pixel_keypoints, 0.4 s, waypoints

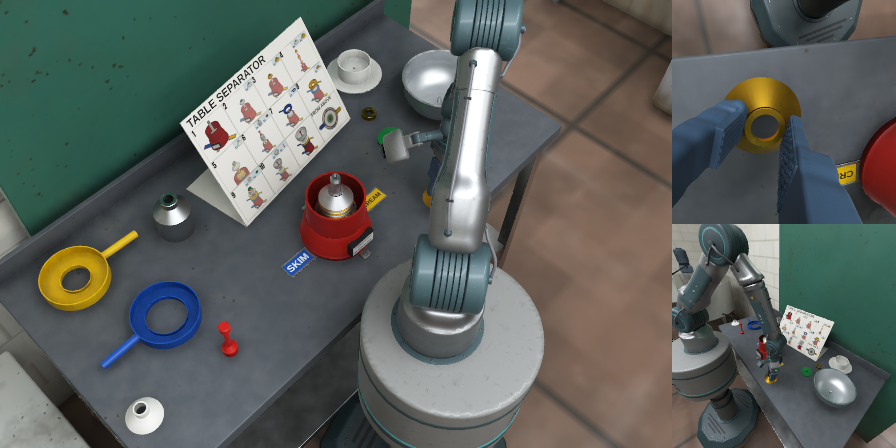R 228 -77 1718, -14 69 71, -91 20 -37, 32. Base. Camera 1442, 0 -57 -82

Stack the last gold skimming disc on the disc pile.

R571349432567412434549417435
